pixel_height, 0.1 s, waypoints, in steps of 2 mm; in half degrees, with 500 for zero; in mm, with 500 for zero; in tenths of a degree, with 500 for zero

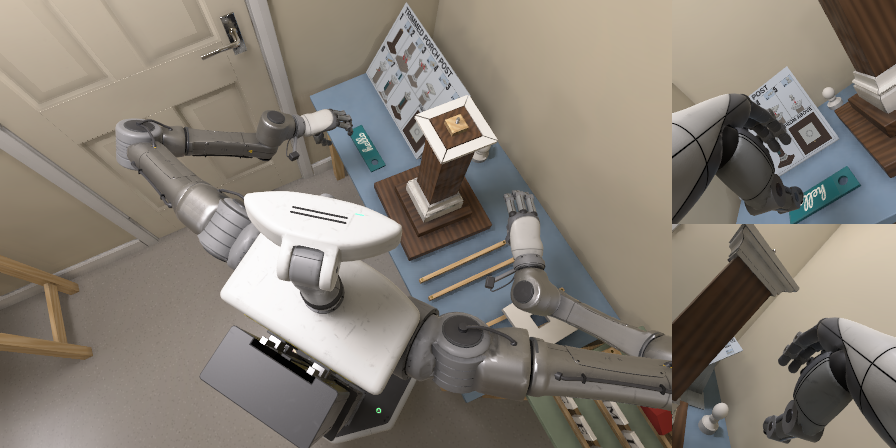R 356 1034 417, 9 70 71, -4 -71 70, 65, tips 12 11 134, 25 92 135, 7 91 136, -12 92 131. L -80 1137 725, 34 93 15, -85 37 -38, 54, tips 13 -16 134, 25 -86 135, 6 -86 135, -11 -86 131. Base. Camera 1997, -7 93 36, 100 8 0

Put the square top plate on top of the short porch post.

R518223464471499500501t500500500i500499500m500500500r500499500 L337136430500500499499t500500500i500500500m500501500r500500500 B500500500
